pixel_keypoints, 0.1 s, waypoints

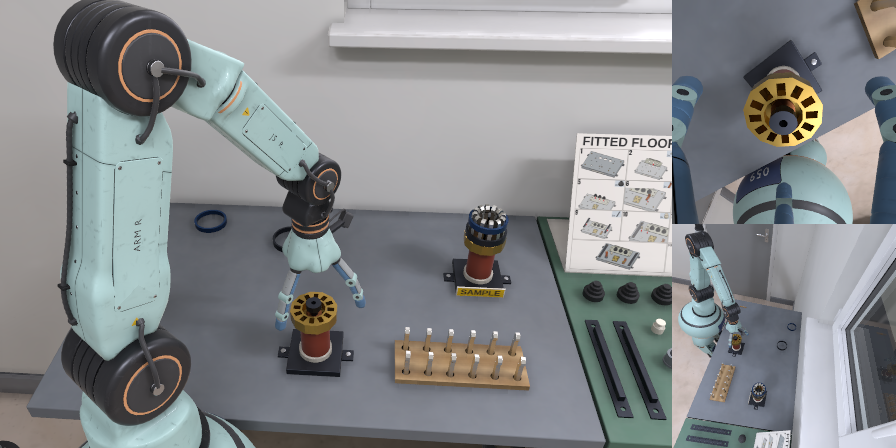R -39 124 1032, 1 79 61, 35 57 -74, 142, tips 0 -82 147, 71 41 147, -71 41 147. Base. Camera 1755, -1 -79 -62

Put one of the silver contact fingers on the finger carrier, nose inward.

R474527500t500501500i499499500m501499500 B500500500
